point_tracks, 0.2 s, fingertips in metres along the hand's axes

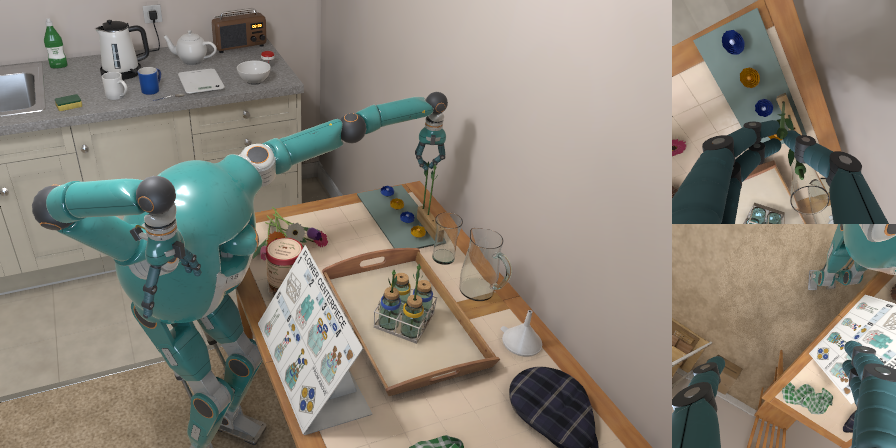R -342 134 1403, -2 81 59, 46 -52 72, 126, tips 0 -75 146, 12 74 147, -12 74 147. L 321 -204 2331, -2 80 60, 100 7 -6, 2, tips 0 8 144, 12 -13 145, -12 -10 147. Base. Camera 1454, 2 -80 -59
0: (162.9, 242.1, 1.332)
1: (147.2, 309.1, 1.350)
2: (191.7, 267.7, 1.456)
3 thumb: (0.000, -0.075, 0.146)
4 index: (0.012, 0.074, 0.147)
5 middle: (-0.012, 0.074, 0.147)
10: (431.8, 133.1, 2.259)
11: (431.3, 164.0, 2.330)
12: (424.8, 163.5, 2.331)
13 thumb: (0.000, 0.008, 0.144)
14 index: (0.012, -0.013, 0.145)
15 middle: (-0.012, -0.010, 0.147)
base: (0.000, 0.000, 0.000)

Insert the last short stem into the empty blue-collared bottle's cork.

10: (432.2, 127.5, 2.242)
11: (431.3, 158.8, 2.313)
12: (425.5, 158.4, 2.314)
13 thumb: (0.000, 0.003, 0.142)
14 index: (0.012, -0.005, 0.142)
